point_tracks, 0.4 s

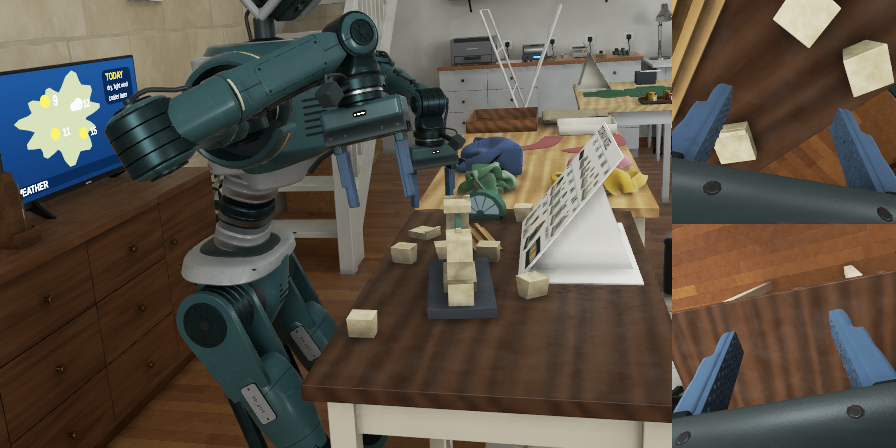R 59 -41 1034, 20 98 3, -94 19 30, 66. L 210 -55 1690, 7 96 26, -92 16 -35, 74. Base. Camera 522, -7 -96 -26
0: (361.3, 103.7, 1.031)
1: (410.5, 185.9, 1.021)
2: (349.2, 198.5, 1.047)
10: (429.2, 143.3, 1.659)
11: (412.1, 201.2, 1.674)
12: (450.3, 194.7, 1.706)
base: (0.000, 0.000, 0.000)

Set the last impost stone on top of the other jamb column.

0: (361.2, 104.0, 1.031)
1: (410.3, 186.2, 1.021)
2: (349.1, 198.9, 1.046)
10: (419.7, 154.2, 1.753)
11: (406.5, 209.8, 1.758)
12: (436.9, 201.7, 1.811)
